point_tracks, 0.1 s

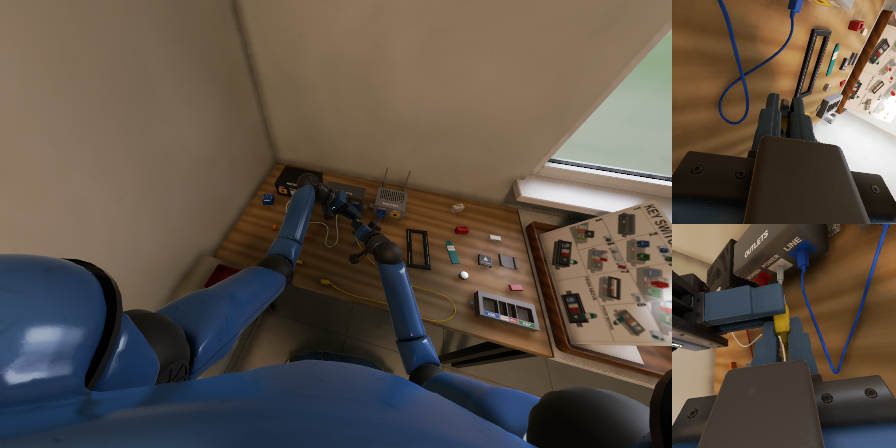R 78 3 830, -31 -37 88, 76 46 46, 14. L 78 -28 847, 76 46 46, 63 -38 -67, 12. Base. Camera 789, 0 -59 -81
0: (370.5, 237.7, 0.725)
1: (352.6, 221.8, 0.822)
2: (359.2, 226.0, 0.838)
10: (331.1, 199.4, 0.792)
11: (358.5, 213.9, 0.836)
12: (352.6, 217.3, 0.858)
base: (0.000, 0.000, 0.000)

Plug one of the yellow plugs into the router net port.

0: (370.6, 237.7, 0.725)
1: (354.1, 222.8, 0.825)
2: (357.9, 225.2, 0.835)
10: (330.9, 199.0, 0.792)
11: (359.5, 213.0, 0.831)
12: (351.2, 217.8, 0.862)
